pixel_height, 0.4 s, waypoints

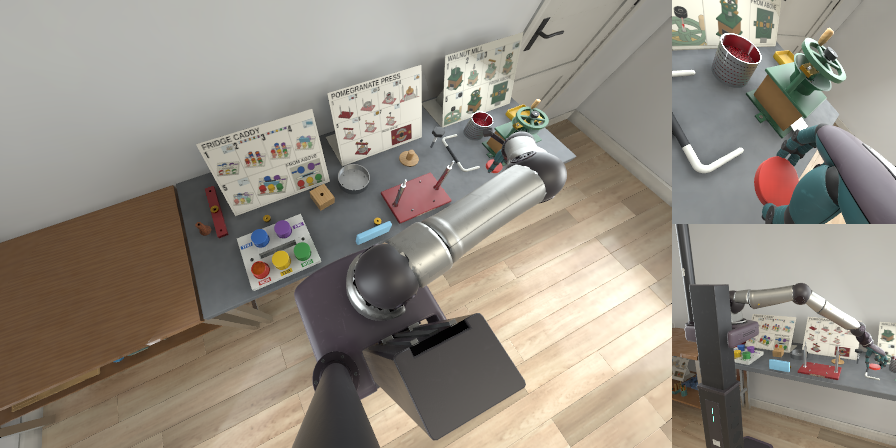R 628 787 631, 0 100 0, 72 0 69, 52, tips 15 14 124, 25 81 125, 6 81 125, -10 42 56, -22 42 51. Base. Camera 904, 0 90 43, 100 0 0

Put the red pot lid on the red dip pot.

R499149217499500500486t502523496i498487498m500488497r500500500l500500500 B500499500
